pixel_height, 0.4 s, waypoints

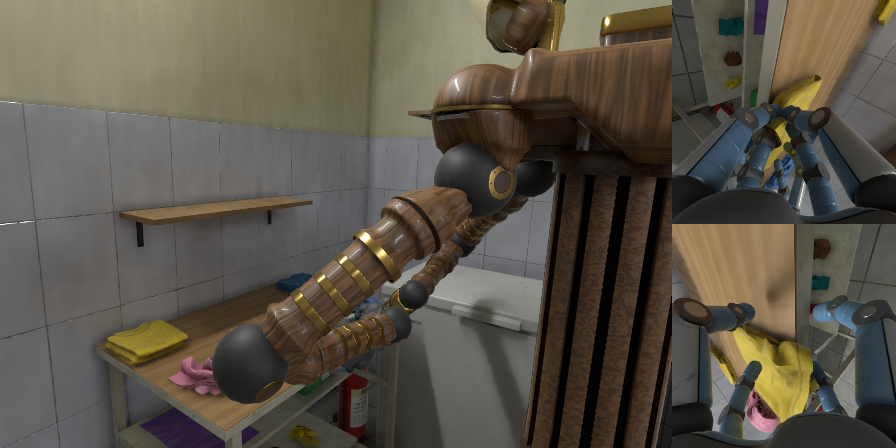R 54 581 1157, -62 70 34, -2 42 -91, 102, tips 0 -61 179, 61 0 179, 0 61 179, -60 0 179. L -16 545 1004, -56 60 58, -83 -35 -44, 7, tips 0 11 181, 14 -2 182, 1 -15 182, -12 1 181. Base. Camera 592, 0 17 98, 100 -3 0

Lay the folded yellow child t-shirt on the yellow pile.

R347336027500500500501t500499500i500500500m500500500r500500500 L324355047500500500493t500488494i482502490m499517491r515499491 B500500500
